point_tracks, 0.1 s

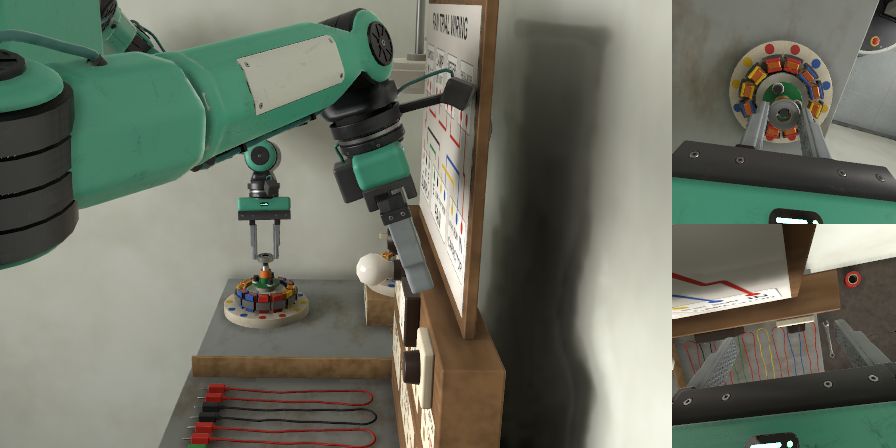R 77 32 723, 34 90 27, -1 30 -96, 110. L -152 63 1555, 2 100 6, -100 2 -10, 34. Base. Camera 653, 1 -96 -30
0: (373.4, 143.6, 0.690)
1: (406.9, 234.9, 0.785)
2: (418.8, 279.2, 0.661)
10: (263.1, 196.6, 1.547)
11: (251.8, 252.7, 1.552)
12: (277.0, 252.0, 1.557)
base: (0.000, 0.000, 0.000)

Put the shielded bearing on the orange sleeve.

0: (373.2, 143.5, 0.690)
1: (406.8, 234.8, 0.785)
2: (418.7, 279.1, 0.661)
10: (262.8, 198.9, 1.549)
11: (254.1, 254.9, 1.554)
12: (274.1, 254.4, 1.558)
